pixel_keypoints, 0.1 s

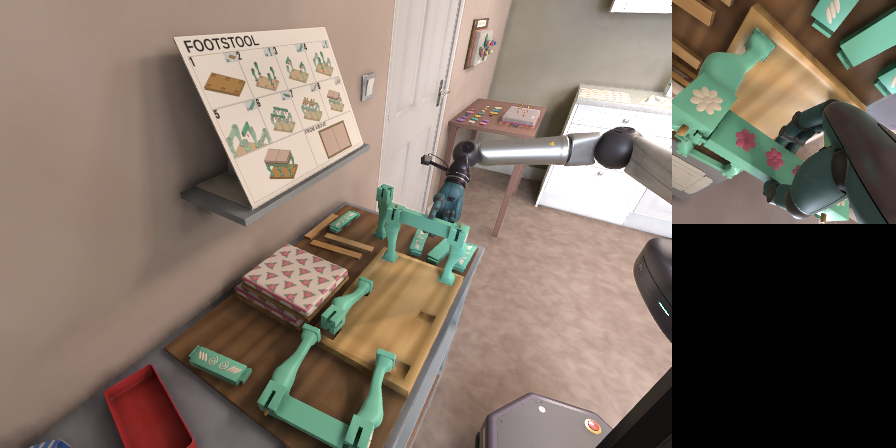R 246 -3 866, -52 52 -67, 1 79 61, 33, tips 15 23 124, 23 71 125, 7 71 126, -10 43 56, -22 42 51. Base. Camera 659, 1 -84 -55

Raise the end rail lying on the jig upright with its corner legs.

R607462499595487504592504493t501522494i499488497m499488496r500499500l501500500
